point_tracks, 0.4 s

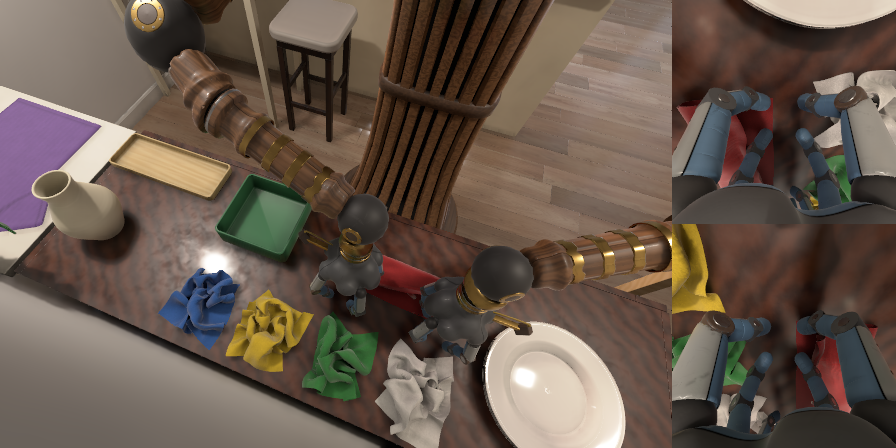R 22 150 739, -7 56 83, 95 -22 23, 56, tips 0 -38 179, 37 -1 178, -1 38 178, -38 0 179. L 226 231 700, -6 56 83, 39 78 -50, 57, tips 0 38 178, 38 0 178, 0 -39 178, -39 0 179. Base. Camera 745, 2 -47 -88
0: (350.4, 263.9, 0.640)
1: (329.1, 291.3, 0.731)
2: (359.6, 282.6, 0.748)
3: (0.000, -0.038, 0.179)
4: (0.037, -0.001, 0.178)
5: (-0.001, 0.038, 0.178)
6: (-0.038, 0.000, 0.179)
10: (457.8, 309.1, 0.601)
11: (446.8, 344.1, 0.681)
12: (427.6, 311.3, 0.720)
13: (0.000, 0.038, 0.178)
14: (0.038, 0.000, 0.178)
15: (0.000, -0.039, 0.178)
16: (-0.039, 0.000, 0.179)
base: (0.000, 0.000, 0.000)

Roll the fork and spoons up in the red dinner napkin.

0: (350.8, 263.9, 0.642)
1: (330.7, 290.9, 0.733)
2: (358.8, 282.9, 0.750)
3: (0.000, -0.036, 0.178)
4: (0.034, 0.000, 0.178)
5: (0.000, 0.035, 0.178)
6: (-0.035, 0.000, 0.178)
10: (457.1, 308.9, 0.603)
11: (445.4, 342.6, 0.684)
12: (427.7, 312.2, 0.720)
13: (0.000, 0.037, 0.178)
14: (0.035, 0.000, 0.178)
15: (0.000, -0.036, 0.178)
16: (-0.036, 0.000, 0.178)
